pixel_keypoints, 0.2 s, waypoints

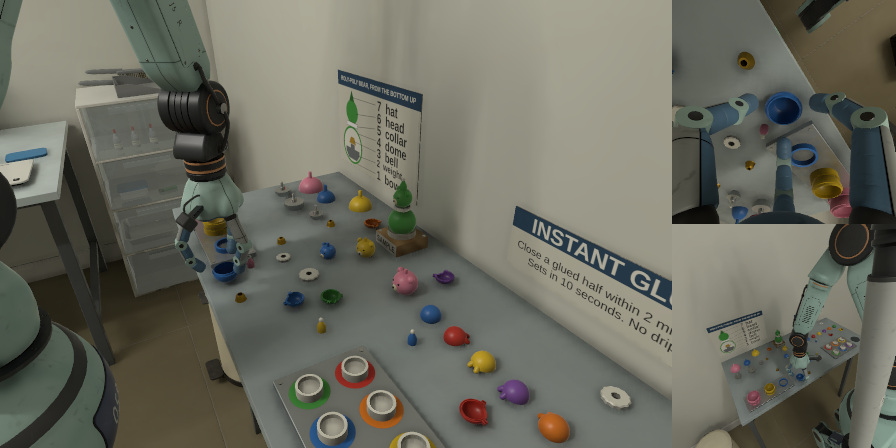R -188 57 744, 4 88 47, -79 -26 56, 59, tips 0 -38 147, 32 19 147, -32 19 147. Base. Camera 1239, -4 -88 -47

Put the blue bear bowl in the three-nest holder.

R376455503402563505374543501t500501500i499499500m501500500
